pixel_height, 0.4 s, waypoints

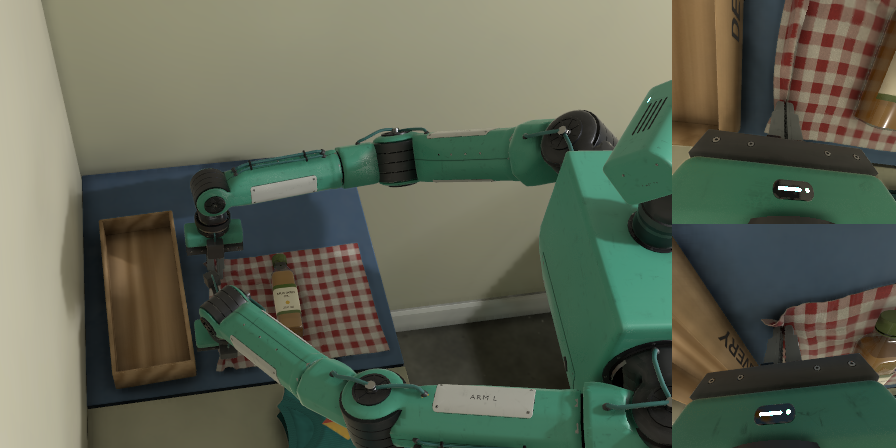R -159 1539 1144, 2 98 -18, 98 1 18, 5. L -124 1538 965, -5 97 26, 98 0 18, 2. Base. Camera 1554, 4 77 64, 100 -6 0

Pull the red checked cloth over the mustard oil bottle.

R223265038500500499495 L235337043500500499499 B500500500
